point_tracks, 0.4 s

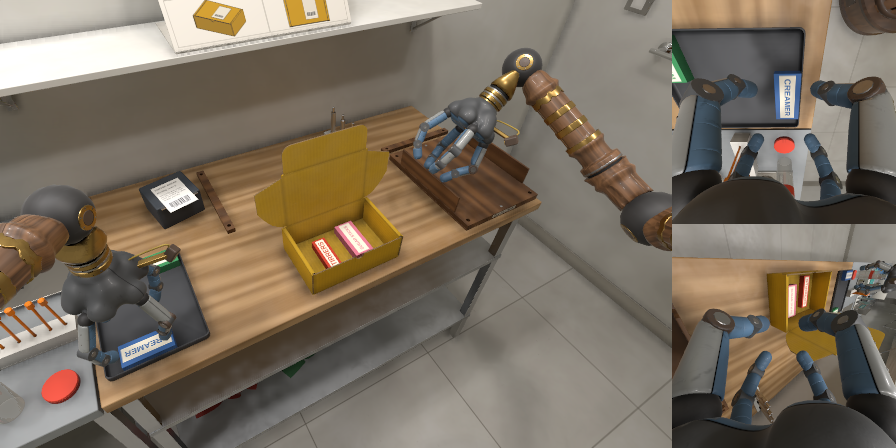R 234 -144 936, -64 73 25, -77 -63 -11, 64, tips 0 -42 179, 42 0 179, 0 42 179, -42 0 178. L -376 185 720, -3 70 72, 96 21 -17, 105, tips 0 62 179, 62 0 179, 0 -63 179, -63 0 179. Base. Camera 1607, 3 -70 -72
0: (468.1, 124.2, 0.906)
1: (444.8, 174.8, 0.941)
2: (419.2, 152.1, 0.931)
3: (0.000, -0.042, 0.179)
4: (0.042, 0.000, 0.179)
5: (0.000, 0.042, 0.179)
6: (-0.042, 0.000, 0.178)
10: (107.1, 285.0, 0.634)
11: (162.6, 331.5, 0.709)
12: (103.5, 314.1, 0.730)
13: (0.000, 0.062, 0.179)
14: (0.062, 0.000, 0.179)
15: (0.000, -0.063, 0.179)
16: (-0.063, 0.000, 0.179)
base: (0.000, 0.000, 0.000)

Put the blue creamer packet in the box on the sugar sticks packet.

0: (468.5, 124.3, 0.906)
1: (445.2, 175.0, 0.940)
2: (419.5, 152.2, 0.931)
3: (0.000, -0.042, 0.178)
10: (113.4, 296.4, 0.650)
11: (164.5, 339.9, 0.727)
12: (111.4, 324.1, 0.746)
13: (0.000, 0.057, 0.179)
14: (0.057, 0.000, 0.179)
15: (0.000, -0.058, 0.179)
16: (-0.058, 0.000, 0.179)
